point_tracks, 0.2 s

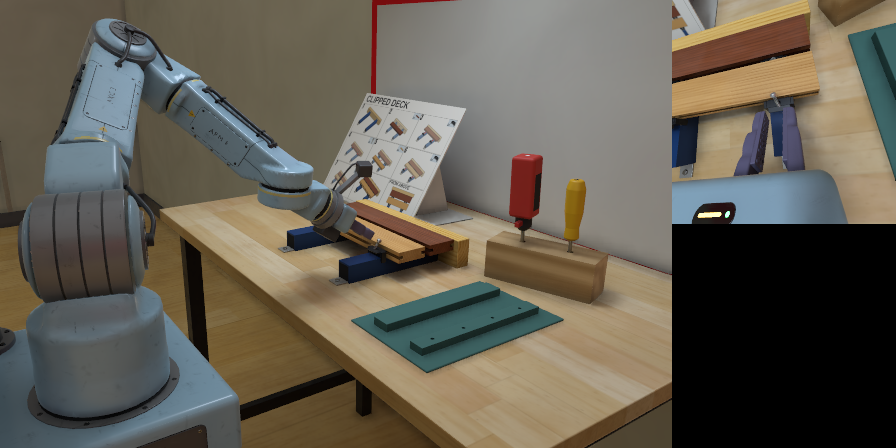R 52 15 1073, 69 41 60, 54 26 -80, 18. Base. Camera 431, 0 -95 -31
0: (316.6, 202.4, 1.001)
1: (358.1, 228.4, 1.088)
2: (370.4, 234.0, 1.058)
base: (0.000, 0.000, 0.000)

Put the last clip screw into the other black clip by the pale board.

0: (318.9, 200.4, 1.003)
1: (359.0, 228.5, 1.090)
2: (371.4, 234.1, 1.060)
